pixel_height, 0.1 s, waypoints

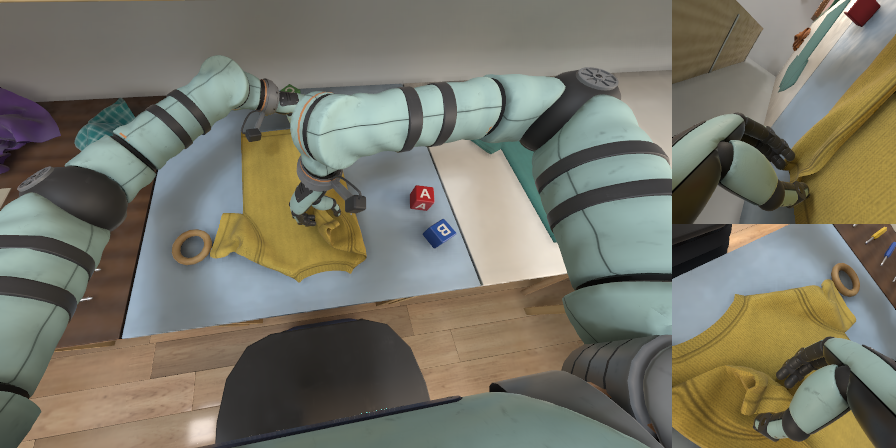R -7 395 192, 43 90 6, -89 43 -14, 40, tips 13 13 104, 17 66 105, 3 66 105. L -39 409 444, 30 93 21, -91 35 -23, 25, tips 13 -20 105, 18 -58 105, 3 -58 105. Base. Head -9 49. Camera 439, 4 91 41, 100 -4 0

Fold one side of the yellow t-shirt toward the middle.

R329216046497500520501t500499500i500500500m501501500 L308126033499499501501t500500500i500499500m500499501 B499500500 E500498
